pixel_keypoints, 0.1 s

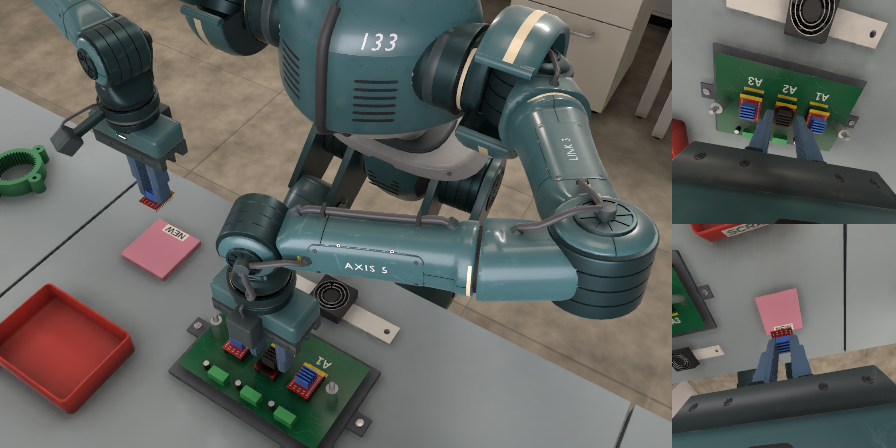R -239 -47 879, 0 67 74, -84 -40 36, 17. L -75 149 777, 0 67 75, 84 41 -36, 29. Base. Camera 733, 0 -67 -75

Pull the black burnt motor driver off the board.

R298338500325449503312440497 L427603506452708506419678506 B500500500
